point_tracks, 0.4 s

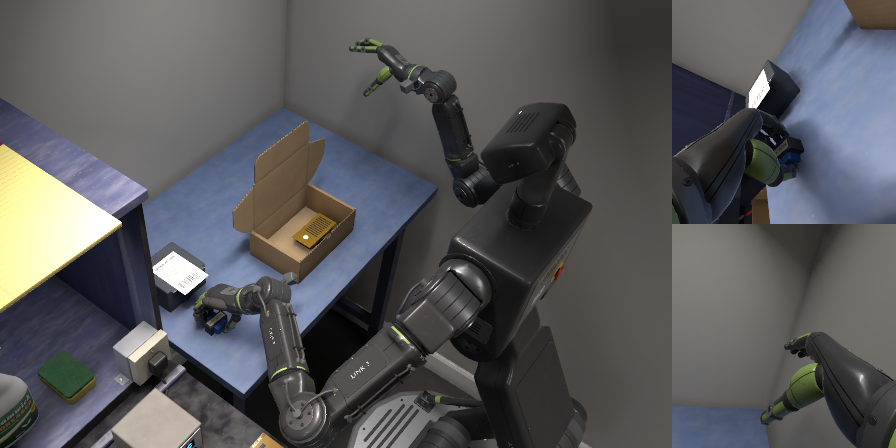R 64 -394 1724, -75 16 64, -28 -96 -9, 96, tips 15 -12 123, 21 106 124, 4 106 125, -13 107 122, -28 104 102. L -270 220 1538, -35 73 59, 75 60 -30, 39, tips 15 -20 124, 21 -74 125, 4 -75 126, -12 -70 122, -28 -72 109. Base. Camera 1294, 9 -70 -71
0: (398.1, 54.3, 1.648)
1: (366.3, 91.5, 1.729)
2: (353.8, 47.3, 1.719)
3: (0.015, -0.012, 0.123)
4: (0.021, 0.106, 0.124)
5: (0.004, 0.106, 0.125)
6: (-0.013, 0.107, 0.122)
7: (-0.028, 0.104, 0.102)
10: (230.4, 283.9, 1.467)
11: (225.8, 327.7, 1.529)
12: (207.9, 311.2, 1.546)
13: (0.015, -0.020, 0.124)
14: (0.021, -0.074, 0.125)
15: (0.004, -0.075, 0.126)
16: (-0.012, -0.070, 0.122)
17: (-0.028, -0.072, 0.109)
base: (0.000, 0.000, 0.000)

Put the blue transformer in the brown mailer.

0: (398.2, 54.3, 1.648)
1: (366.3, 91.4, 1.729)
2: (353.8, 47.3, 1.719)
10: (229.8, 273.3, 1.442)
11: (222.6, 316.1, 1.506)
12: (209.0, 303.6, 1.518)
13: (0.017, -0.045, 0.117)
14: (0.020, -0.058, 0.121)
15: (0.004, -0.065, 0.122)
16: (-0.012, -0.068, 0.122)
17: (-0.028, -0.069, 0.109)
